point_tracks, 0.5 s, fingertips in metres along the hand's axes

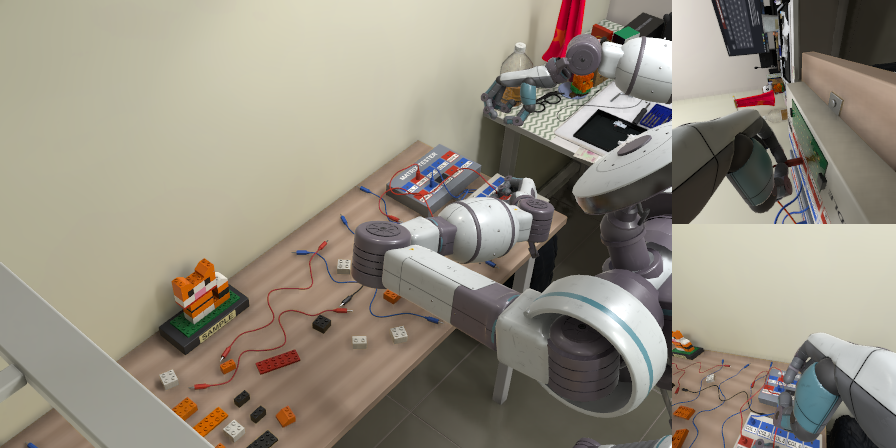R 401 -251 2151, -37 90 25, -75 -44 49, 6, tips 24 39 133, 26 77 135, 9 54 92. L 404 -77 2255, -63 -10 77, -67 56 -48, 0, tips 24 -47 133, 28 -66 135, 9 -55 90. Camera 1560, -1 -73 -68
0: (518.9, 75.0, 2.121)
1: (502.8, 122.9, 2.144)
2: (493.8, 118.8, 2.157)
3 thumb: (0.024, 0.039, 0.133)
4 index: (0.026, 0.077, 0.135)
5 middle: (0.009, 0.054, 0.092)
10: (529.1, 196.4, 2.163)
11: (489.6, 195.2, 2.251)
12: (494.2, 191.0, 2.260)
13 thumb: (0.024, -0.047, 0.133)
14 index: (0.028, -0.066, 0.135)
15 middle: (0.009, -0.055, 0.090)

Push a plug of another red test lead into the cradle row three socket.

0: (519.0, 75.1, 2.121)
1: (502.9, 123.0, 2.144)
2: (493.9, 118.8, 2.157)
3 thumb: (0.023, 0.039, 0.133)
5 middle: (0.009, 0.055, 0.092)
10: (527.8, 200.4, 2.171)
11: (488.5, 199.0, 2.259)
12: (493.0, 194.8, 2.269)
13 thumb: (0.026, -0.061, 0.126)
14 index: (0.031, -0.052, 0.128)
15 middle: (0.009, -0.055, 0.082)
